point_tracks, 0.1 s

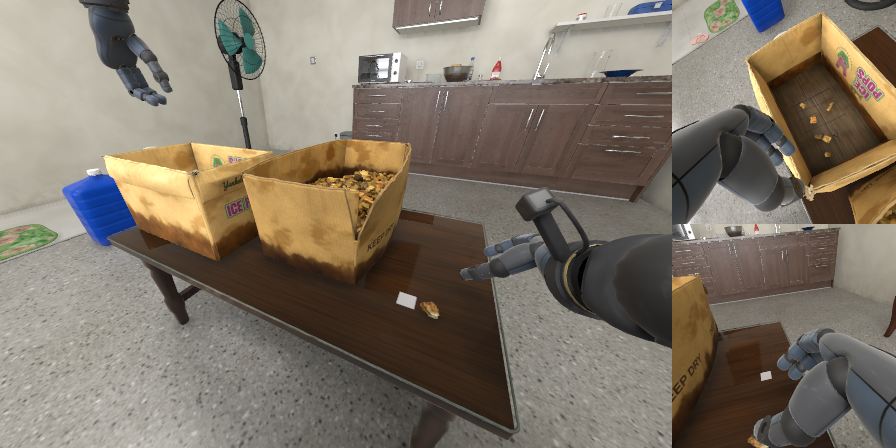R 215 58 323, -39 34 86, 84 -26 48, 57, tips 17 4 105, 26 76 107, 7 76 107. L -342 -257 434, 52 76 39, 81 -30 -50, 25, tips 16 -20 106, 26 -61 106, 7 -61 106. Camera 357, 0 -88 -48
0: (600.4, 240.6, 0.221)
1: (469.2, 273.3, 0.305)
2: (496.9, 254.8, 0.342)
3: (0.017, 0.004, 0.105)
4: (0.026, 0.076, 0.107)
5: (0.007, 0.076, 0.107)
10: (101.1, 21.8, 0.387)
11: (163.5, 83.2, 0.422)
12: (153.8, 97.2, 0.445)
13: (0.016, -0.020, 0.106)
14: (0.026, -0.061, 0.106)
15: (0.007, -0.061, 0.106)

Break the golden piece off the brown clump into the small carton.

0: (620.2, 228.0, 0.208)
1: (477.7, 266.1, 0.292)
2: (505.5, 247.4, 0.329)
3: (0.017, 0.003, 0.105)
4: (0.026, 0.076, 0.106)
5: (0.007, 0.076, 0.106)
10: (101.2, 21.8, 0.387)
11: (163.5, 83.3, 0.422)
12: (153.8, 97.2, 0.445)
14: (0.026, -0.060, 0.106)
